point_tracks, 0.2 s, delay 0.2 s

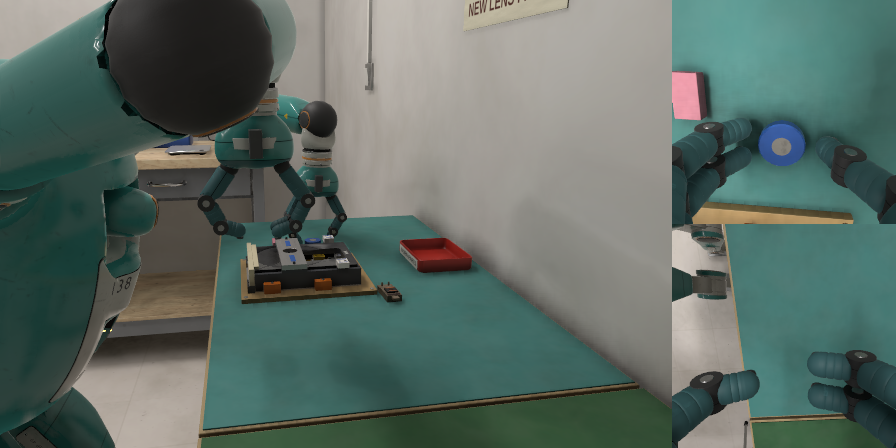R -94 16 650, 1 97 26, 98 -5 17, 30, tips 0 -24 130, 12 23 131, -12 23 131. L -45 27 1081, -5 97 25, 98 0 18, 46, tips 0 32 145, 12 -31 147, -12 -31 147. Base. Camera 324, 0 -97 -26
0: (253.3, 136.5, 0.618)
1: (237.1, 237.0, 0.645)
2: (278.5, 234.6, 0.654)
3: (0.000, -0.024, 0.130)
4: (0.012, 0.023, 0.131)
5: (-0.012, 0.023, 0.131)
10: (315.2, 177.7, 1.051)
11: (328.8, 236.2, 1.087)
12: (296.7, 236.2, 1.075)
13: (0.000, 0.032, 0.145)
14: (0.012, -0.031, 0.147)
15: (-0.012, -0.031, 0.147)
base: (0.000, 0.000, 0.000)

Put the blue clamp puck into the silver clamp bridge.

0: (252.4, 136.0, 0.610)
1: (235.7, 238.0, 0.636)
2: (277.5, 235.8, 0.644)
3: (0.000, -0.024, 0.131)
10: (315.3, 177.8, 1.051)
11: (328.9, 236.2, 1.087)
12: (296.8, 236.3, 1.075)
